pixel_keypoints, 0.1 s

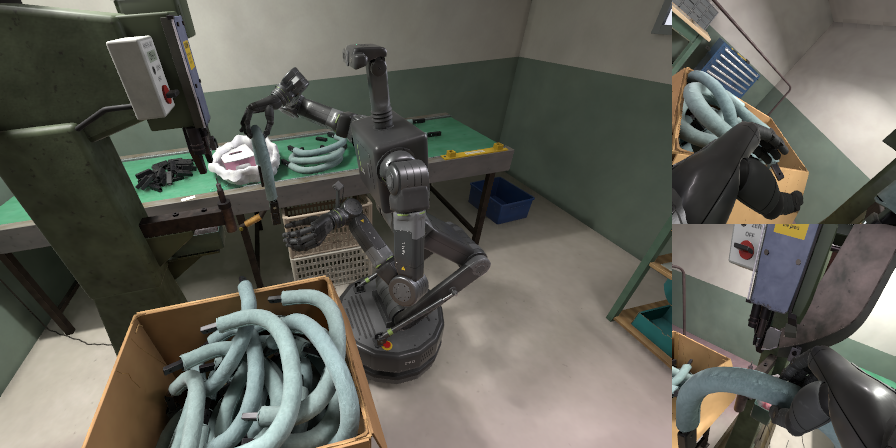R -253 -283 1022, -16 98 12, -91 -10 -41, 24, tips 15 26 124, 21 66 125, 3 64 125, -13 66 121, -28 90 109. L -143 21 957, -99 15 0, -7 -43 90, 52, tips 15 -13 124, 21 -80 125, 4 -80 125, -12 -81 121, -27 -82 109. Base. Camera 1494, -7 -82 -57

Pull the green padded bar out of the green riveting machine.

R425308502425368499416364505t501507498i500494498m500499499r500500500l500500500 L491501501452501502450517502t500500500i500500500m500500500r500500500l500500500 B500500500
